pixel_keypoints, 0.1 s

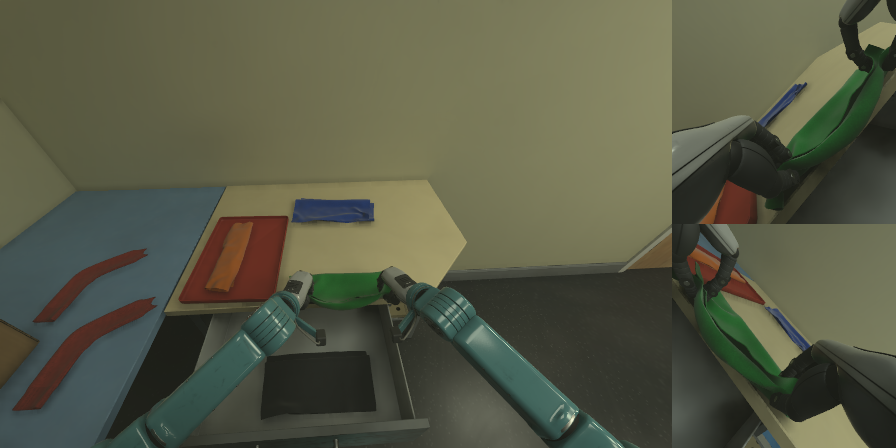R 128 181 636, -9 55 83, -31 -81 50, 1, tips 16 40 123, 21 56 124, 4 56 124. L -76 187 628, 4 53 85, -13 84 -52, 1, tips 17 -38 123, 22 -53 125, 4 -55 125. Base. Head 0 41. Camera 1388, 0 -75 -66

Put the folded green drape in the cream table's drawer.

R563572477550602484548596478t501515494i499490496m500495498 L461579478469608483469601477t501484494i498512495m501505498 B500500500
